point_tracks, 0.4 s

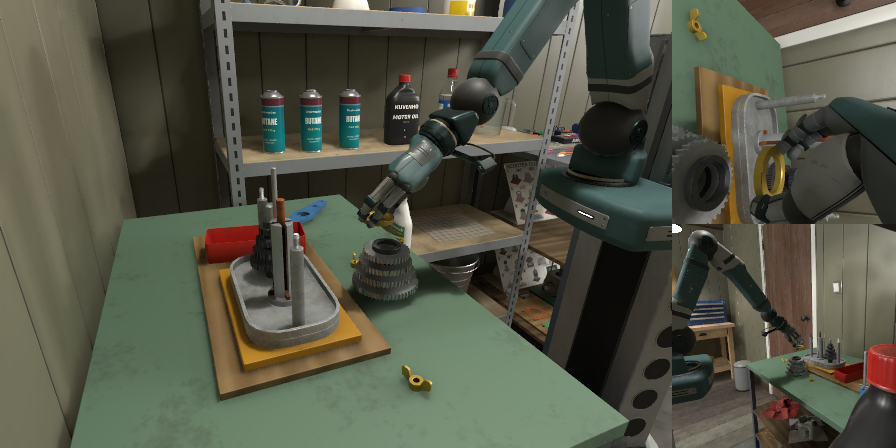R 73 -18 669, -49 69 53, -54 24 -81, 50, tips 17 18 125, 22 79 126, 6 85 125. Camera 1176, 1 -92 -38
0: (422.5, 156.3, 0.605)
1: (387.8, 208.0, 0.697)
2: (368.9, 217.2, 0.641)
3: (0.017, 0.018, 0.125)
4: (0.022, 0.079, 0.126)
5: (0.006, 0.085, 0.125)

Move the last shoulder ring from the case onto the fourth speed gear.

0: (431.0, 170.7, 0.624)
1: (394.7, 220.2, 0.710)
2: (380.7, 228.2, 0.666)
3: (0.017, 0.025, 0.124)
4: (0.021, 0.071, 0.125)
